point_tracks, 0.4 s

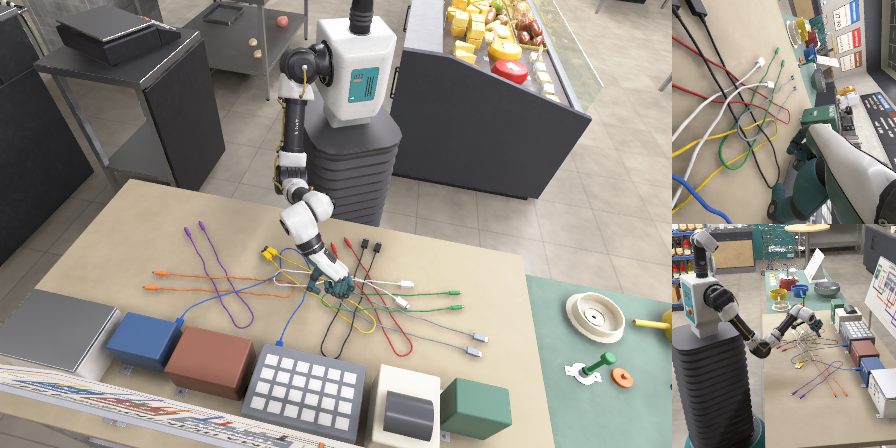R -19 189 932, -16 94 32, 98 19 -8, 28, tips 16 17 108, 16 76 108, 6 43 74, -10 40 66, -21 39 59. Base. Camera 910, 7 -65 -75
0: (335.0, 254.2, 0.894)
1: (318.6, 294.7, 0.934)
2: (336.9, 298.6, 0.930)
3: (0.016, 0.017, 0.108)
4: (0.016, 0.076, 0.108)
5: (0.006, 0.043, 0.074)
6: (-0.010, 0.040, 0.066)
7: (-0.021, 0.039, 0.059)
base: (0.000, 0.000, 0.000)

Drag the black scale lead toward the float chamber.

0: (344.3, 255.1, 0.901)
1: (331.9, 293.7, 0.951)
2: (342.4, 296.0, 0.948)
3: (0.018, 0.030, 0.106)
4: (0.018, 0.063, 0.108)
